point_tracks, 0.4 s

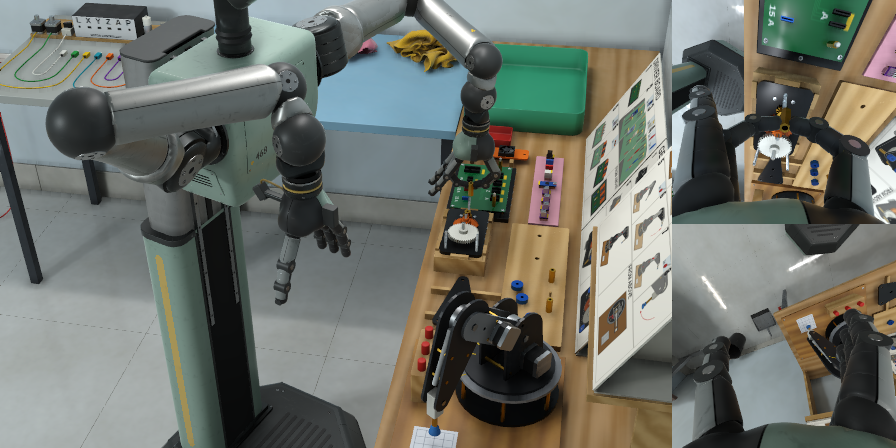R -43 70 1568, 4 82 57, 54 -50 68, 126, tips 0 -75 145, 23 74 147, 0 74 147, -23 74 147. L 304 -82 2262, 0 83 56, 99 7 -9, 6, tips 0 14 128, 23 -86 142, 0 -9 130, -23 -84 143. Camera 1353, -4 -82 -57
0: (303.0, 203.7, 1.500)
1: (281.0, 292.7, 1.518)
2: (332.6, 243.5, 1.618)
3: (0.000, -0.075, 0.145)
4: (0.023, 0.074, 0.147)
5: (0.000, 0.074, 0.147)
6: (-0.023, 0.074, 0.147)
10: (473.3, 140.7, 2.194)
11: (474.7, 187.3, 2.261)
12: (463.4, 186.6, 2.263)
13: (0.000, 0.014, 0.128)
14: (0.023, -0.086, 0.142)
15: (0.000, -0.009, 0.130)
16: (-0.023, -0.084, 0.143)

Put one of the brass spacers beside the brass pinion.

0: (302.8, 203.5, 1.500)
1: (280.7, 292.6, 1.518)
2: (332.4, 243.4, 1.618)
10: (472.5, 144.0, 2.198)
11: (472.7, 190.4, 2.264)
12: (463.9, 189.9, 2.266)
13: (0.000, 0.003, 0.121)
14: (0.023, -0.090, 0.139)
15: (0.000, 0.008, 0.118)
16: (-0.023, -0.088, 0.140)
